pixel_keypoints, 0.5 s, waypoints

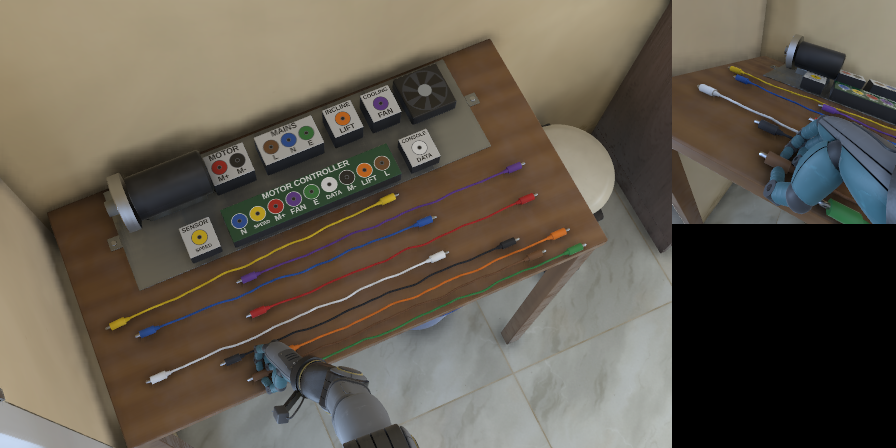R -125 251 1430, -45 49 75, -40 -86 32, 5, tips 15 26 90, 15 49 92, 6 37 62. Base. Camera 1424, -1 -35 -94

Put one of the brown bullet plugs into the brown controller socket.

R452670485426720487422703486t501506499i501495498m499500495 B500500500
